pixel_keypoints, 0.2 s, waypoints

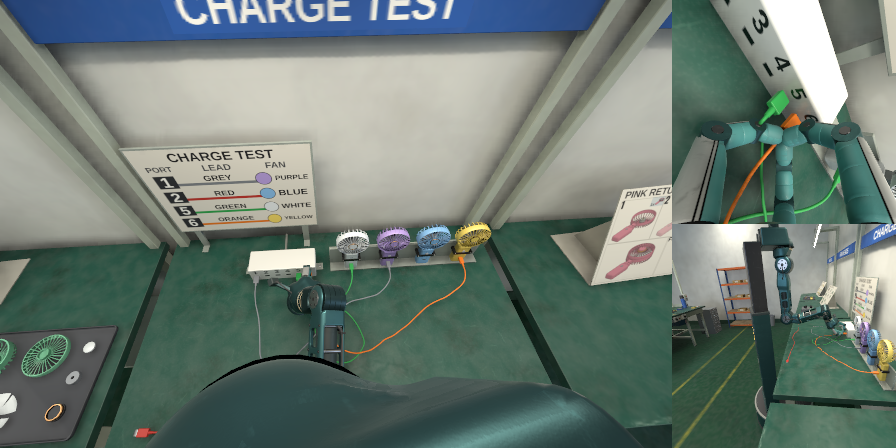R -80 171 805, -1 -13 99, 83 -55 -6, 0, tips 0 -9 137, 5 3 136, -8 5 138. Base. Head -28 52. Camera 764, 0 -62 -78

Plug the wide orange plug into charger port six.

R469608493468589495477579493t500493500i509505501m494503499 B500500500 E501500
